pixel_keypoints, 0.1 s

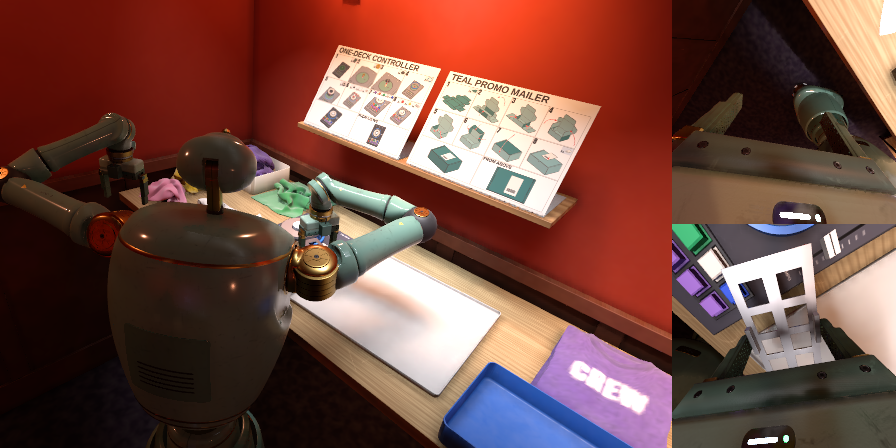R -59 82 1307, -11 87 48, 86 -17 49, 93. L -631 -83 1285, -12 86 49, 98 19 -10, 110. Base. Camera 826, 11 -86 -49

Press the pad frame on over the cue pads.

R465478509448536508476523510 L286402500311463500271452500 B500500500
